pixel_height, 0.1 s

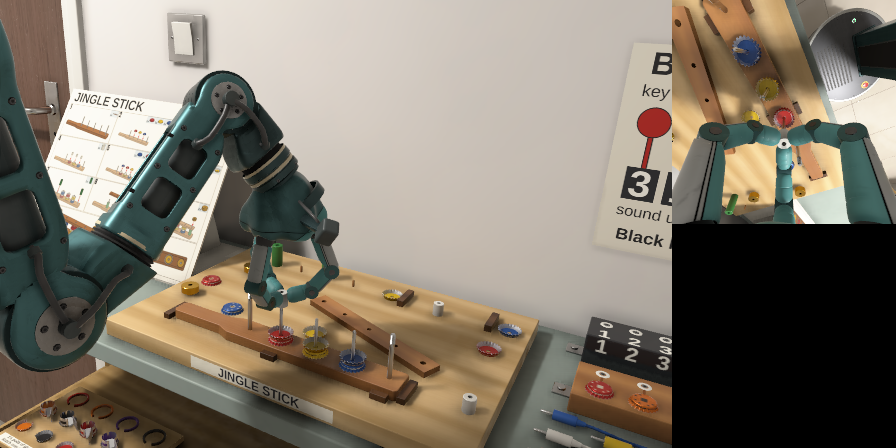R -49 322 633, 0 100 0, -100 0 -8, 10, tips 0 -13 135, 12 7 135, -11 6 136. Base. Camera 414, 2 33 95, 100 -5 0

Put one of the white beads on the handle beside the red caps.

R280306086500500500490t500504497i493496495m508495494 B500500500
